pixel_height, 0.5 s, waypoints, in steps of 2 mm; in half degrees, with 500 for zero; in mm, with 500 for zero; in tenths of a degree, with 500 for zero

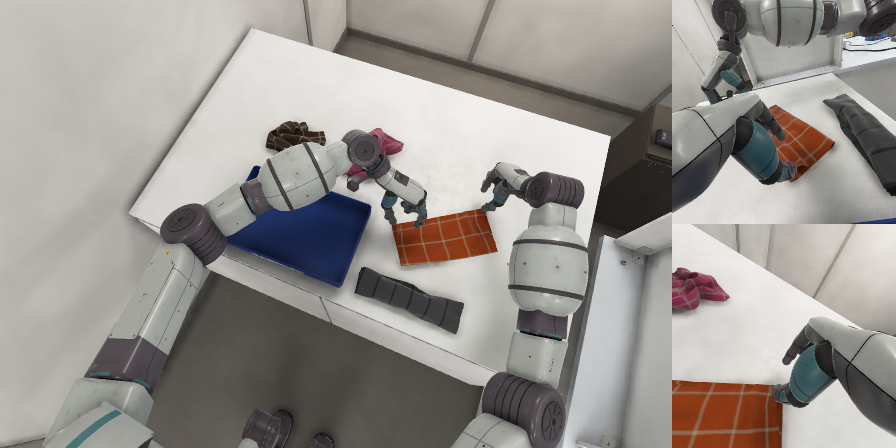R 380 973 447, -24 97 -9, 15 13 98, 25, tips 22 26 153, 22 90 155, 9 54 93. L 151 975 381, 8 93 -37, -97 17 20, 27, tips 21 -24 153, 22 -90 155, 9 -54 93. Base. Camera 1847, -4 93 36, 100 4 0

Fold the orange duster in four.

R487193444504506502501t500500500i500500500m500500500 L405216443500495504499t500499500i500500500m500500500 B500500500
